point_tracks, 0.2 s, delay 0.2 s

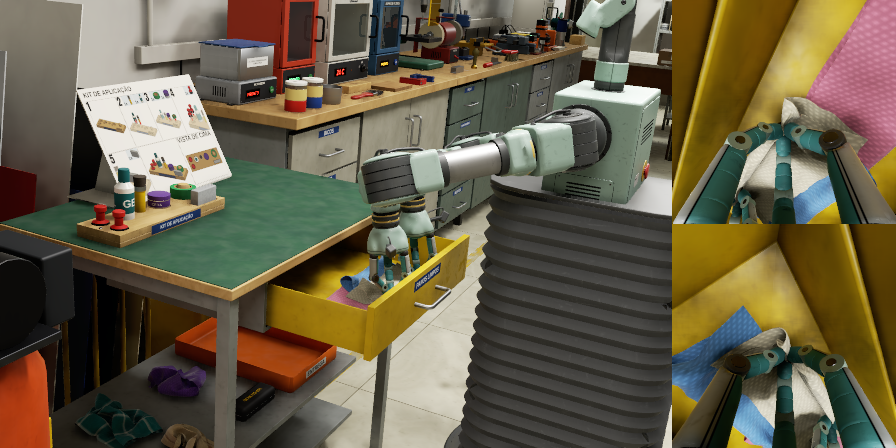R 195 111 1923, 10 97 23, 3 23 -97, 2, tips 0 -7 146, 9 6 146, -8 5 148. L 123 148 1794, 9 97 23, -85 19 -49, 2, tips 0 9 146, 6 -5 147, -8 -6 147. Base. Camera 1382, 6 -95 -31
0: (413.0, 221.0, 1.895)
1: (416.1, 268.3, 1.934)
2: (417.3, 270.9, 1.913)
3: (0.000, -0.007, 0.146)
4: (0.009, 0.006, 0.146)
5: (-0.008, 0.005, 0.148)
10: (386.1, 237.4, 1.766)
11: (386.1, 290.5, 1.788)
12: (394.1, 288.2, 1.799)
13: (0.000, 0.009, 0.146)
14: (0.006, -0.005, 0.147)
15: (-0.008, -0.006, 0.147)
base: (0.000, 0.000, 0.000)

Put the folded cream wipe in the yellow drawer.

0: (412.6, 220.8, 1.895)
1: (415.7, 268.2, 1.933)
2: (416.8, 270.6, 1.913)
3: (0.000, -0.013, 0.144)
4: (0.010, 0.005, 0.143)
5: (-0.008, 0.004, 0.143)
10: (386.1, 237.4, 1.766)
11: (386.4, 290.4, 1.789)
12: (393.8, 288.3, 1.798)
13: (0.000, 0.013, 0.144)
14: (0.008, -0.004, 0.143)
15: (-0.008, -0.005, 0.143)
